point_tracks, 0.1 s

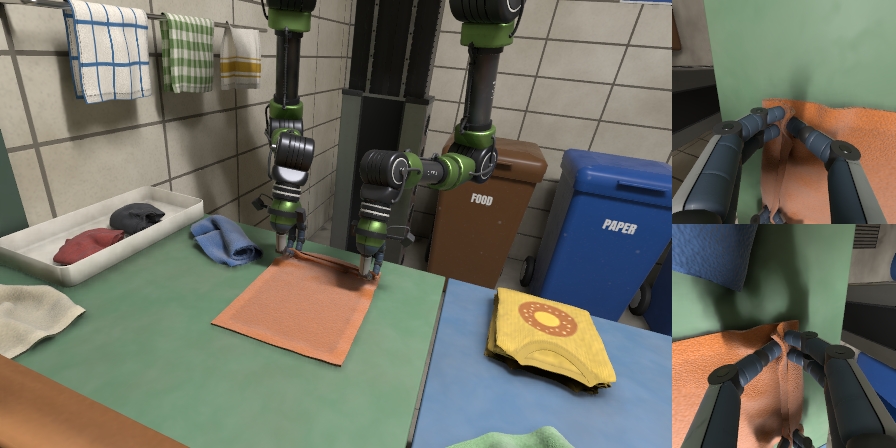R -105 58 899, 4 73 68, 37 -65 67, 3, tips 0 -11 145, 12 8 147, -12 10 147. L 75 105 838, 3 76 65, -37 61 -70, 2, tips 0 10 145, 12 -8 146, -12 -11 146. Base. Camera 1273, 8 -90 -43
0: (284.3, 209.4, 0.817)
1: (288.8, 250.9, 0.892)
2: (293.1, 244.2, 0.907)
3: (0.000, -0.011, 0.145)
4: (0.012, 0.008, 0.147)
5: (-0.012, 0.010, 0.147)
10: (370.8, 230.1, 0.760)
11: (367.2, 274.1, 0.831)
12: (370.4, 267.0, 0.846)
13: (0.000, 0.010, 0.145)
14: (0.012, -0.008, 0.146)
15: (-0.012, -0.011, 0.146)
base: (0.000, 0.000, 0.000)

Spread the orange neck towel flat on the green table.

0: (284.2, 209.6, 0.818)
1: (288.9, 250.6, 0.893)
2: (292.7, 244.7, 0.906)
3: (0.000, 0.001, 0.140)
4: (0.012, -0.001, 0.143)
5: (-0.012, -0.001, 0.143)
10: (372.2, 226.9, 0.763)
11: (365.5, 276.7, 0.817)
12: (370.4, 266.9, 0.844)
13: (0.000, 0.017, 0.146)
14: (0.012, -0.016, 0.147)
15: (-0.012, -0.015, 0.147)
